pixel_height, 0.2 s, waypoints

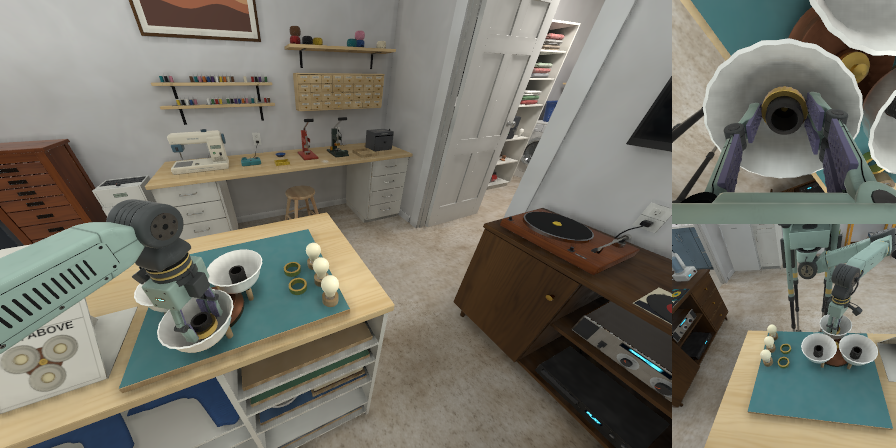R -286 429 290, 1 100 0, 17 0 99, 50. Base. Camera 529, 0 54 84, 100 0 0

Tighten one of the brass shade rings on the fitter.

R200320100500500500490 B500500500
